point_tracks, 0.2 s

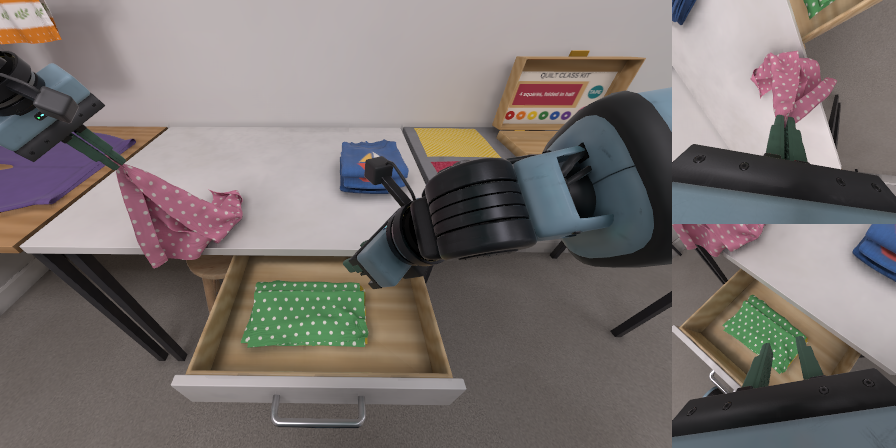R 38 49 398, -38 28 88, 66 -59 47, 33. L -360 -104 412, 8 37 92, -59 77 -26, 2. Base. Head 0 42. Camera 1204, 0 -74 -67
0: (408.0, 236.8, 0.292)
1: (348.5, 266.2, 0.386)
2: (369.6, 244.0, 0.411)
10: (19.4, 95.9, 0.301)
11: (104.9, 163.0, 0.409)
12: (116.3, 153.2, 0.415)
base: (0.000, 0.000, 0.000)
head: (0.000, 0.733)

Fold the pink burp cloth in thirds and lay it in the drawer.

0: (408.0, 236.8, 0.292)
1: (348.6, 266.2, 0.386)
2: (369.7, 244.0, 0.411)
10: (13.7, 100.9, 0.306)
11: (99.9, 165.3, 0.414)
12: (110.5, 157.1, 0.419)
